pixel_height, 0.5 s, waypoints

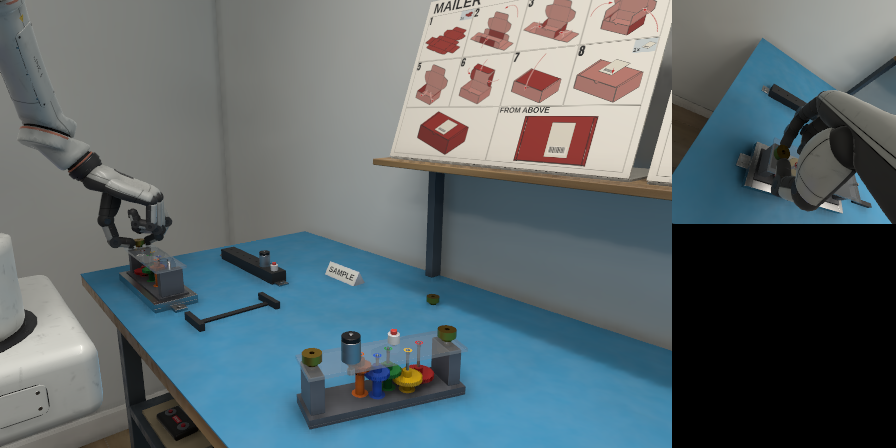R -425 288 1018, 3 100 3, 88 -4 47, 6, tips 21 46 155, 28 84 157, 9 63 98, -14 59 88, -31 58 79. Base. Camera 361, 0 23 97, 100 1 0

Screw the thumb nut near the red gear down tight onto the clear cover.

R140246074500500500508t501495500i500505500m500500500r500500500l500500500 B500500500
